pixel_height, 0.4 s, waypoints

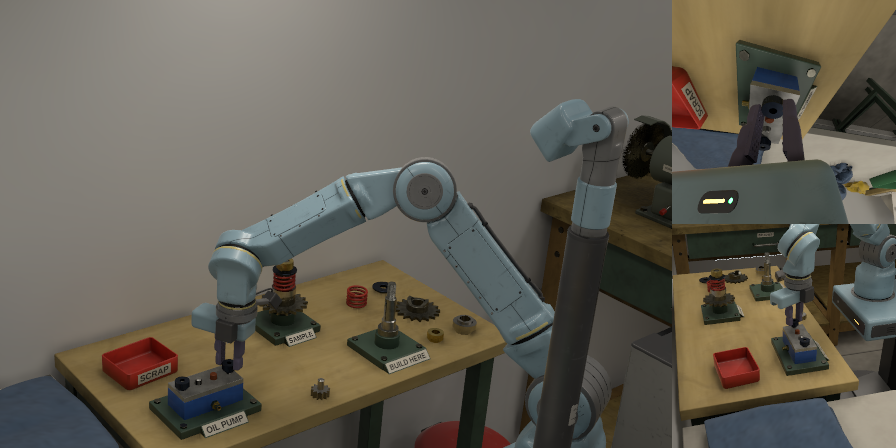R -116 943 1558, 0 100 -1, 90 0 -43, 23. Base. Camera 1029, 2 40 92, 100 -6 0

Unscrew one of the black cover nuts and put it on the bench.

R234357088501401501477
